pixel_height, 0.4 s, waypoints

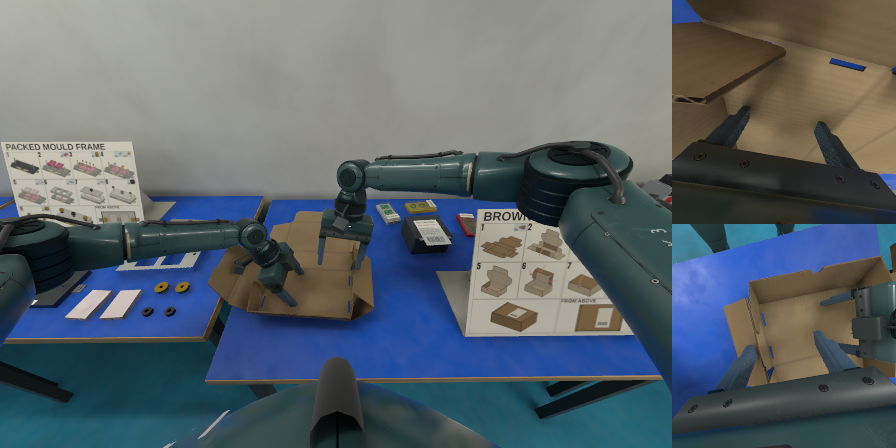R 8 413 355, -15 96 -25, -99 -14 5, 80. L -111 528 364, 40 92 -3, 8 0 100, 90. Base. Head 0 40. Camera 545, 0 64 77, 100 0 0

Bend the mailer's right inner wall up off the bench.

R316257133500508532499 L296289000500500501499 B500500500 E499500
